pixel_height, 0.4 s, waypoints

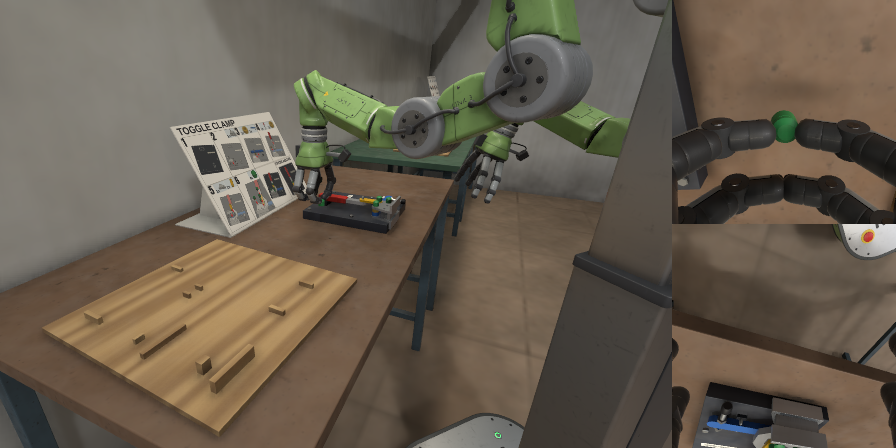R 370 280 930, -34 94 1, -2 0 -100, 126, tips 18 -74 147, 18 74 147, -18 74 147, -18 -74 147. L -49 294 840, 0 100 0, -46 0 -89, 10, tips 19 13 131, 18 -12 130, -18 -6 130, -18 6 130. Base. Camera 391, 0 39 92, 100 -1 0

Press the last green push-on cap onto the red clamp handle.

R471186111500500500500 L335192098500521500490t500497498i499506497m500506497r500495497 B500500500
